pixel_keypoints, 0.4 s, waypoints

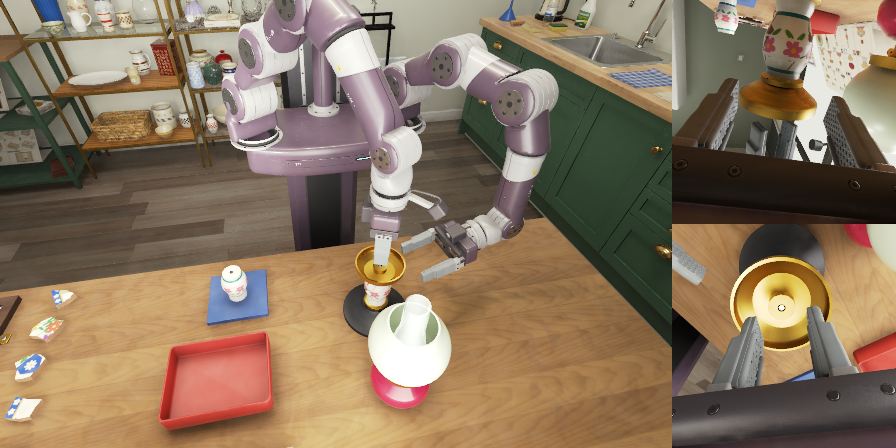R 93 51 713, -1 75 66, -21 65 -73, 41. L 176 81 784, -92 38 -11, 35 62 -70, 78. Base. Camera 1525, 0 -74 -67

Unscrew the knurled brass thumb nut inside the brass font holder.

R549475516548528512540559517 L607533490569588493550544488 B500500500
